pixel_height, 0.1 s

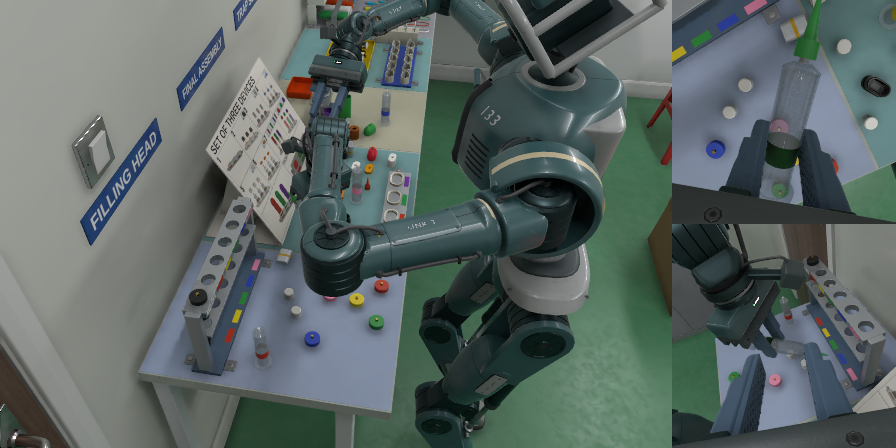R -23 641 1008, -31 46 -83, -93 2 35, 32. L -39 789 859, -14 99 5, 78 7 63, 25. Base. Camera 991, 0 69 73, 100 0 0

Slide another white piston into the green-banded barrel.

R331105368469495489512 L318196248496534507491 B500500500
